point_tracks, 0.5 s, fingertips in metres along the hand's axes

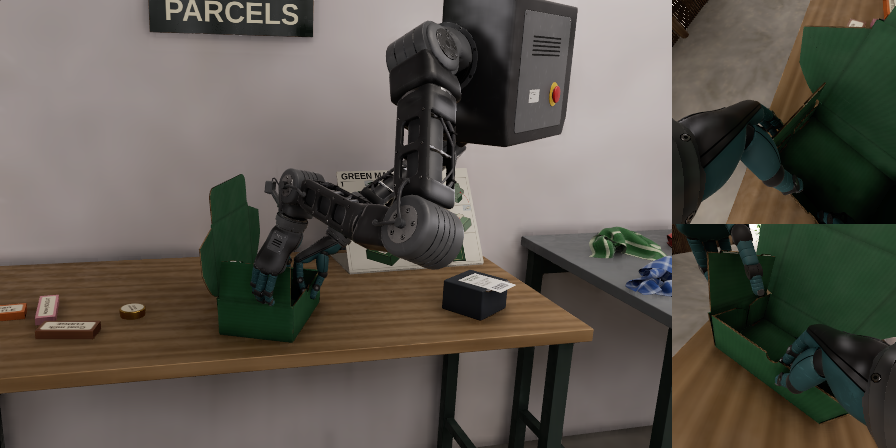R -61 161 1523, -5 100 1, -100 -5 -2, 0, tips 16 40 124, 22 53 125, 3 51 125, -12 47 122. L -131 120 1391, 2 67 74, 54 -64 56, 77, tips 15 -1 124, 22 -93 126, 4 -93 125, -12 -94 122. Base. Camera 597, 3 -97 -25
0: (311.1, 240.7, 1.522)
1: (313.0, 292.6, 1.523)
2: (304.3, 292.2, 1.523)
3 thumb: (0.016, 0.040, 0.124)
4 index: (0.022, 0.053, 0.125)
5 middle: (0.003, 0.051, 0.125)
6 ring: (-0.012, 0.047, 0.122)
10: (267.3, 243.0, 1.302)
11: (286.2, 264.2, 1.419)
12: (259.1, 295.6, 1.364)
13 thumb: (0.015, -0.001, 0.124)
14 index: (0.022, -0.093, 0.126)
15 middle: (0.004, -0.093, 0.125)
16 ring: (-0.012, -0.094, 0.122)
base: (0.000, 0.000, 0.000)

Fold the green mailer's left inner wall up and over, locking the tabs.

0: (311.4, 242.1, 1.525)
1: (313.4, 293.9, 1.527)
2: (304.8, 293.5, 1.526)
3 thumb: (0.014, 0.075, 0.105)
4 index: (0.019, 0.030, 0.112)
5 middle: (0.004, 0.045, 0.123)
6 ring: (-0.012, 0.043, 0.120)
10: (269.9, 240.8, 1.318)
11: (288.5, 261.4, 1.435)
12: (262.2, 292.6, 1.382)
14 index: (0.021, -0.091, 0.126)
